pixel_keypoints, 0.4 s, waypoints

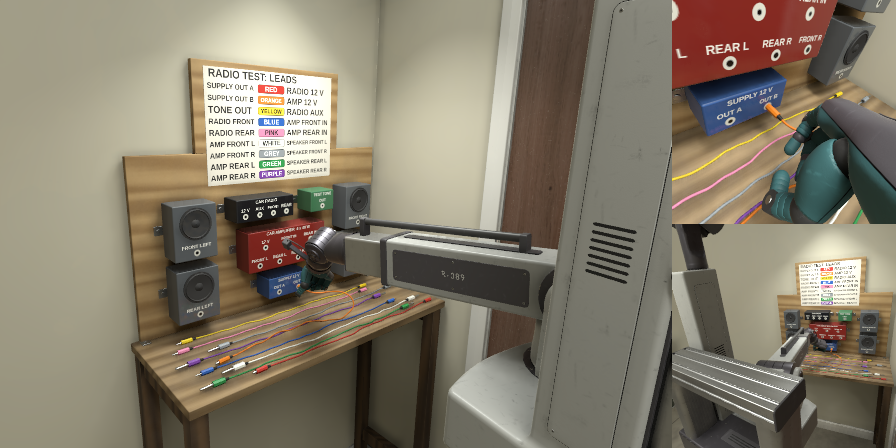R -93 189 1207, -42 85 33, 31 -20 93, 5, tips 17 30 104, 18 65 105, 6 36 87, -9 32 79, -18 32 70. Base. Camera 1419, 2 -97 -24

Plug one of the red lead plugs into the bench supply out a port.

R476563454456625435456622430t500500500i499500500m500500500r500500499l500500501
